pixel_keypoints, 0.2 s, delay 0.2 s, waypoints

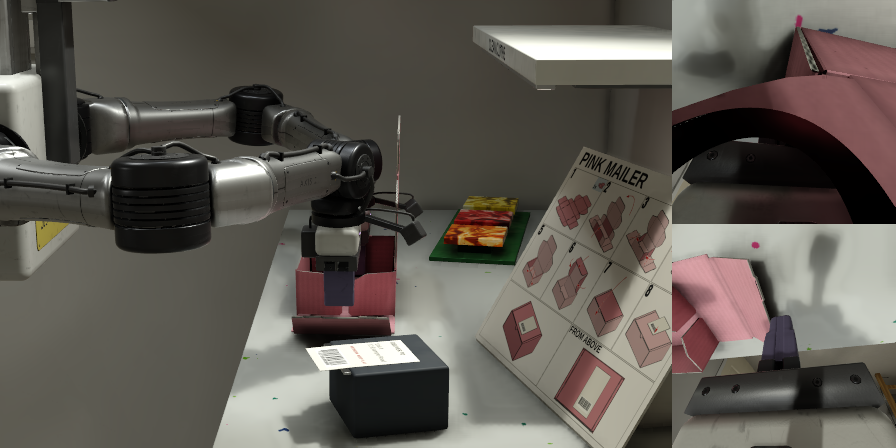R 4 95 1482, 1 96 28, -7 28 -96, 0. L 29 69 1854, 0 98 22, -6 22 -97, 9. Base. Camera 502, 0 -98 -22

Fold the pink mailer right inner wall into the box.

R500543496502666499501675499 L516457500516565501517560499 B499500500
